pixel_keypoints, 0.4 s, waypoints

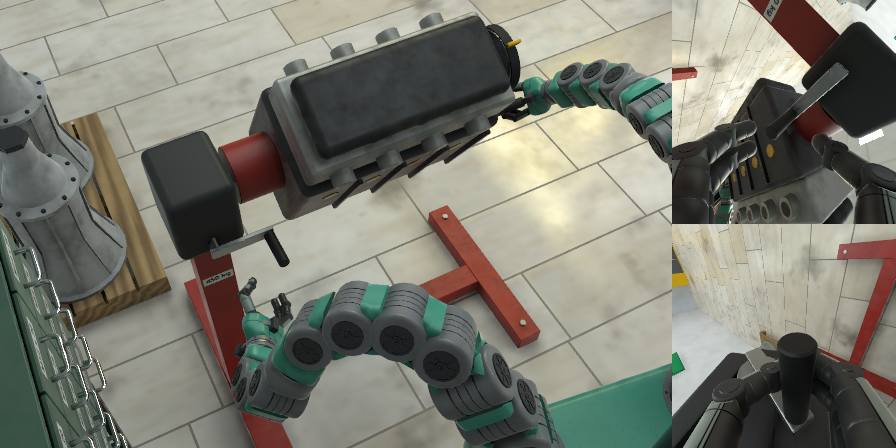R 429 -307 1973, -54 5 84, 33 93 16, 0, tips 0 2 143, 12 7 145, -12 12 147. L -149 146 1633, -2 -62 78, -70 -55 -45, 55, tips 0 37 145, 12 -35 146, -12 -35 146. Camera 2337, -2 -60 -80

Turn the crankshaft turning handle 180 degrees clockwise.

R697266485661284487665295486t500519486i500482492m500476489 L426663500t500500500i500500500m500501500
